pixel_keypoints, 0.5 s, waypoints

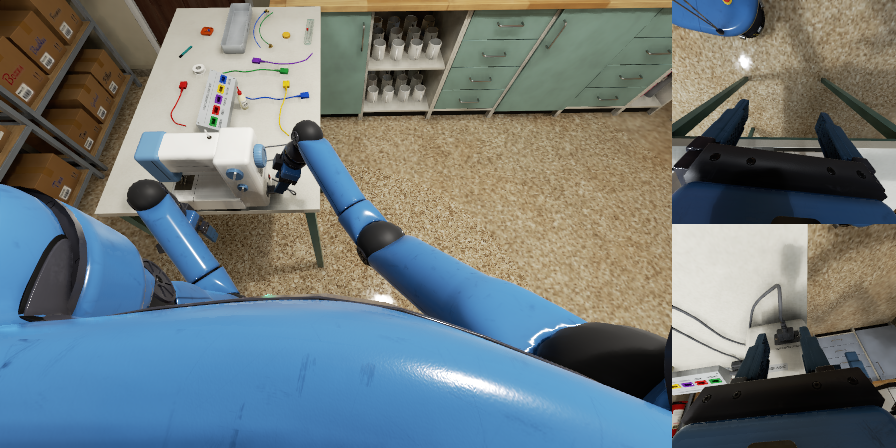R -173 -128 814, -47 38 80, 2 91 -41, 43. L -415 31 783, 0 41 91, -99 -13 6, 94. Camera 1598, 0 -41 -91

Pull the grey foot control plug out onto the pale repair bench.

R449412529438431526437456527 L339488500
